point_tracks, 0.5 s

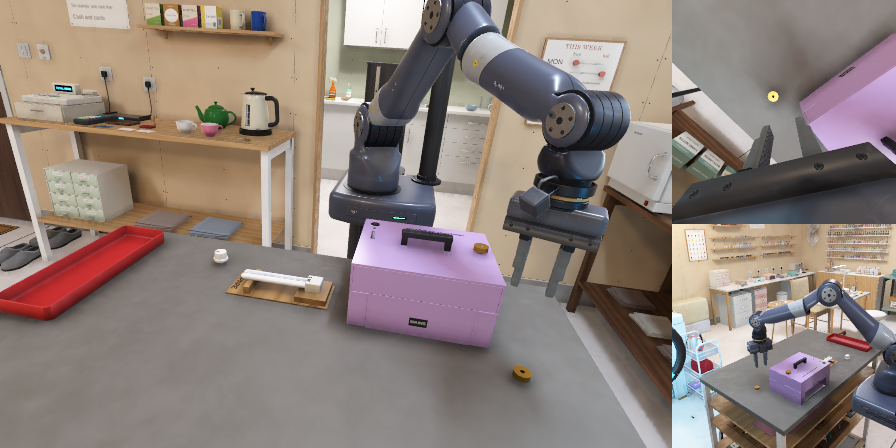R 282 82 538, -6 92 39, -84 -26 48, 34. Base. Camera 1290, 6 -92 -39
0: (557.6, 201.5, 0.491)
1: (554.3, 287.2, 0.525)
2: (512.7, 274.5, 0.551)
base: (0.000, 0.000, 0.000)

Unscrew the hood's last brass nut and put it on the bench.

0: (524.4, 162.1, 0.555)
1: (511.2, 243.4, 0.578)
2: (498.3, 228.8, 0.628)
